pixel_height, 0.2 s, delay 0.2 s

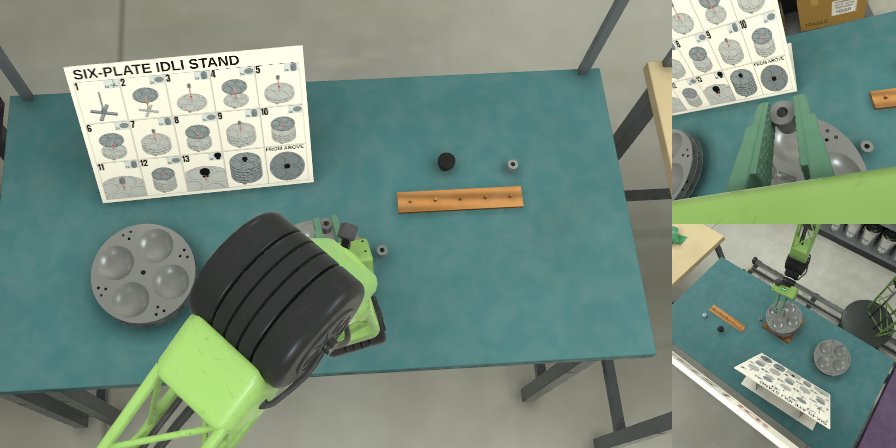R -7 1287 497, -16 49 86, 98 2 18, 20. Base. Camera 1497, 1 93 36, 100 -1 0

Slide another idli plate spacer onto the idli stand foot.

R316241219495513498490 B500500500
